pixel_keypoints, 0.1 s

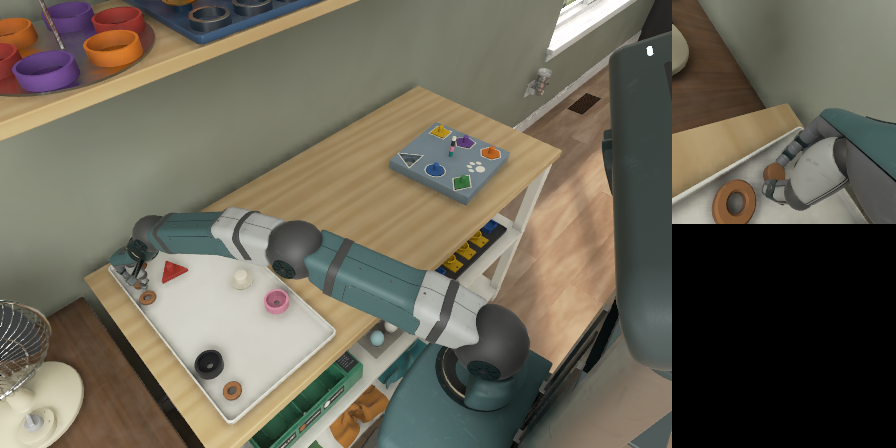R -485 141 1093, 1 69 72, -92 -28 29, 10, tips 16 29 124, 15 63 125, 6 44 73. Base. Camera 898, -2 -69 -72

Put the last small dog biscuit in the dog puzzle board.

R284535498306584499299581497t500508498i501493498m500500497 B500500500
